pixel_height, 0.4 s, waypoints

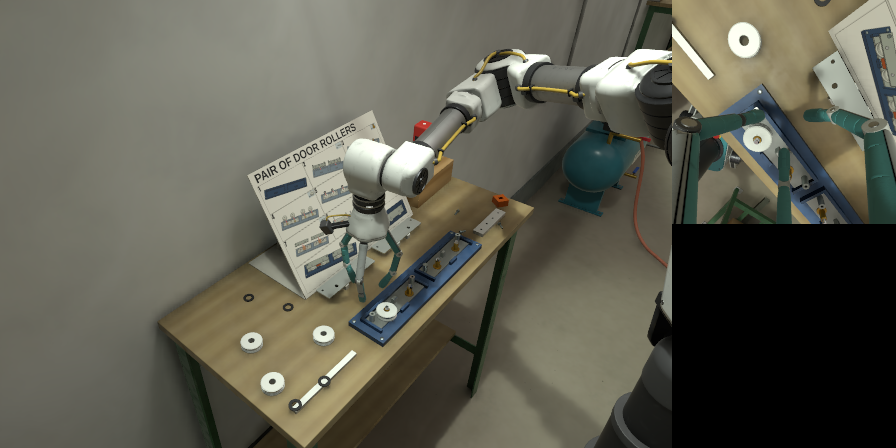R 54 730 767, 0 100 0, 27 0 96, 54, tips 0 -33 200, 29 17 200, -29 17 200. Base. Camera 801, -1 60 80, 100 1 0

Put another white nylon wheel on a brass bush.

R286313059500503501500t500500500i500500500m500500500 B500500500
